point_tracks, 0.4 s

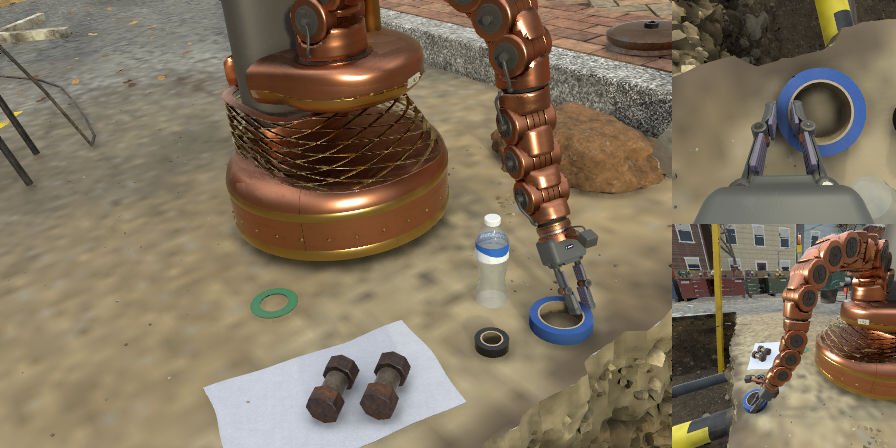R 460 150 1167, 32 95 -5, -92 29 -27, 19. Camera 802, -12 -85 -51
0: (558.1, 242.0, 1.173)
1: (587.7, 299.2, 1.172)
2: (571.0, 305.9, 1.161)

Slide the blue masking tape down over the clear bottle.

0: (558.7, 231.7, 1.162)
1: (584.6, 291.1, 1.158)
2: (575.7, 294.6, 1.153)
